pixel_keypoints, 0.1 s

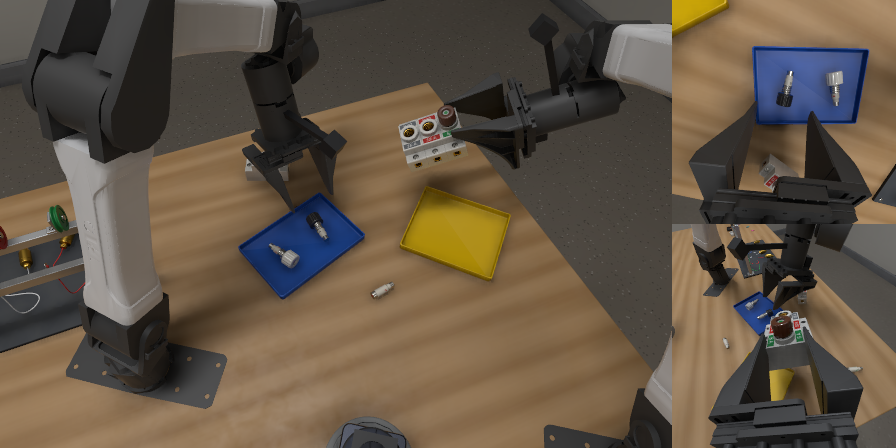R 161 -142 617, -93 24 29, -8 -88 46, 45. L -37 -41 680, 19 76 62, -86 43 -27, 62. Camera 1400, 0 -56 -83

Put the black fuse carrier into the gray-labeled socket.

R713297500623364503615317496 L454349501449474501498441501
